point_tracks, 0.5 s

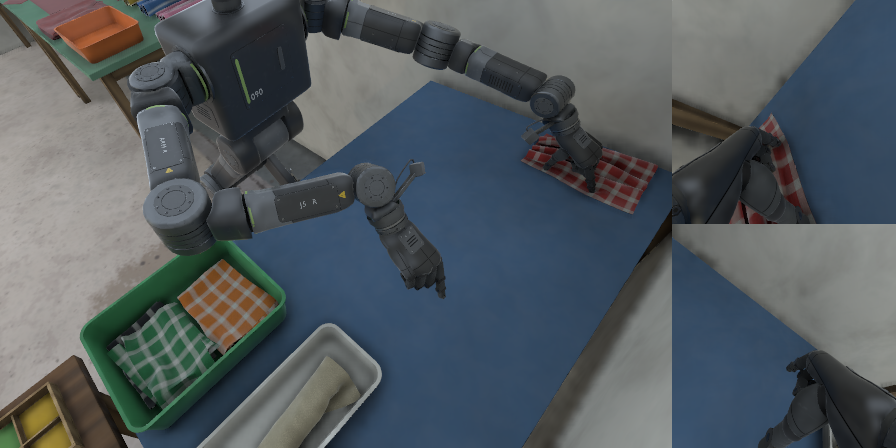R 161 100 723, 12 61 78, 67 54 -52, 69, tips 15 -10 124, 15 104 124, 6 44 74, -10 40 66, -22 39 59. L 584 -117 929, 23 51 83, -65 -55 52, 71, tips 15 11 123, 15 -106 124, 6 -44 74, -10 -40 66, -21 -39 60. Base. Camera 740, -12 -61 -79
0: (421.2, 238.8, 0.629)
1: (399.9, 260.8, 0.747)
2: (435.7, 288.6, 0.700)
3: (0.015, -0.010, 0.124)
4: (0.015, 0.104, 0.124)
5: (0.006, 0.044, 0.074)
6: (-0.010, 0.040, 0.066)
7: (-0.022, 0.039, 0.059)
10: (583.5, 143.7, 0.829)
11: (550.7, 167.9, 0.952)
12: (586.2, 185.4, 0.905)
13: (0.015, 0.011, 0.123)
14: (0.015, -0.106, 0.124)
15: (0.006, -0.044, 0.074)
16: (-0.010, -0.040, 0.066)
17: (-0.021, -0.039, 0.060)
base: (0.000, 0.000, 0.000)

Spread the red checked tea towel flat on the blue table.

0: (421.3, 238.7, 0.629)
1: (399.9, 260.8, 0.746)
2: (435.8, 288.5, 0.700)
5: (0.006, 0.044, 0.075)
7: (-0.021, 0.039, 0.059)
10: (573.3, 154.5, 0.813)
11: (540.2, 179.5, 0.934)
12: (575.6, 197.4, 0.888)
13: (0.016, 0.010, 0.123)
14: (0.016, -0.105, 0.124)
15: (0.006, -0.043, 0.074)
